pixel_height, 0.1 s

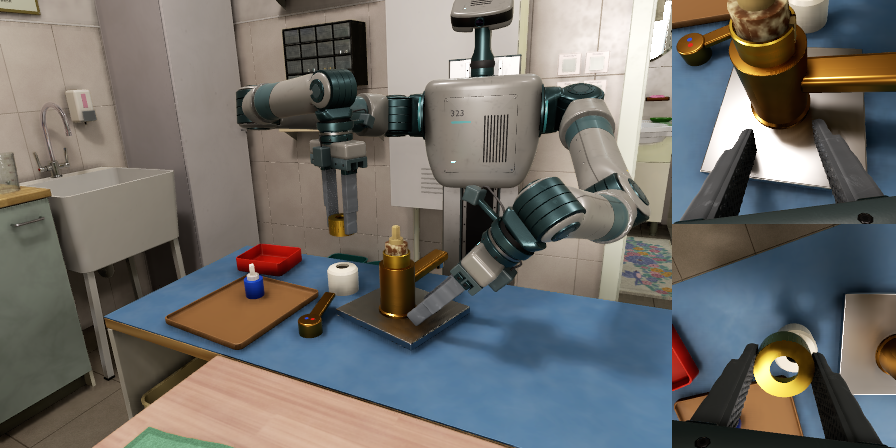R -6 270 870, 0 100 0, 55 0 -84, 52. L 127 368 690, -57 73 38, 56 0 83, 57. Base. Camera 400, -2 30 96, 100 6 0

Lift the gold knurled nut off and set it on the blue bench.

R331238088500537500490 L424314016499500499501 B500500500
